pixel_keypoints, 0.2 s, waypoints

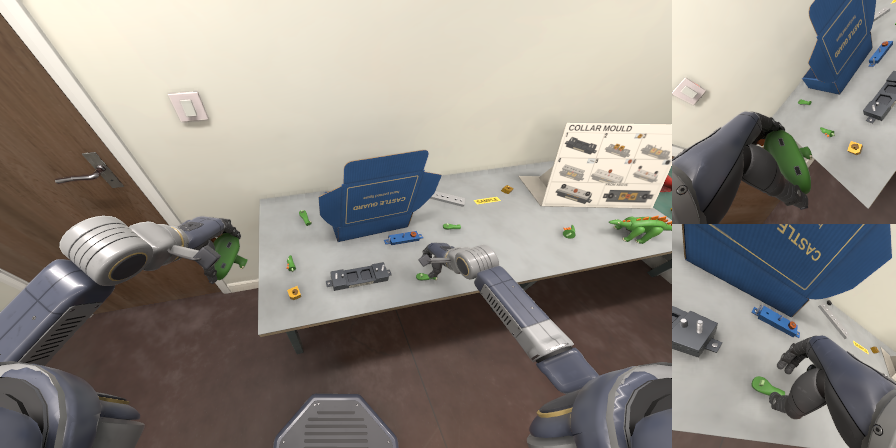R 303 142 782, -2 67 74, 0 -74 67, 36, tips 15 21 124, 23 72 125, 6 72 125, -10 41 66, -22 39 59. L -248 67 535, 1 59 81, -18 80 -58, 95, tips 15 11 123, 21 -100 126, 4 -98 127, -13 -100 123, -28 -97 106. Base. Head 0 49. Camera 1529, 0 -66 -75

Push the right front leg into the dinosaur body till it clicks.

R606525482596573479590547489t500500500i500500500m500500500r500499500l500500500 L363496499378574508398516492t498471504i500511502m501512500r500505501l500500500 B500500500 E501500
